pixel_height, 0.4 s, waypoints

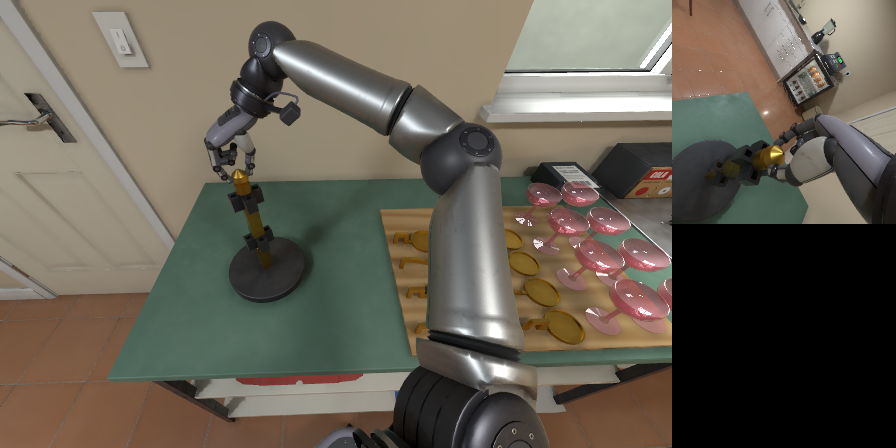R -174 277 390, 0 100 0, -94 0 -33, 12, tips 6 21 105, 18 54 105, 5 37 64, -8 34 56. Base. Head -37 46. Camera 576, 0 72 69, 100 0 0

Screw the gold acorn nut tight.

R237173298500500500502t508497500i494504500m500500499r500500500 B500500500
